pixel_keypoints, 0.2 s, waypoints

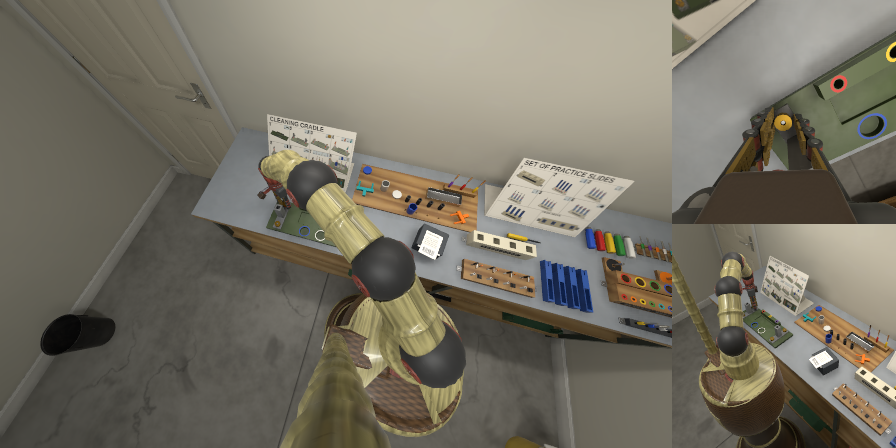R -246 -101 1087, 0 40 92, 72 64 -28, 32. Base. Camera 1015, 0 -39 -92

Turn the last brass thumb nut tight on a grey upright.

R443448499443466495454468504 B500500500
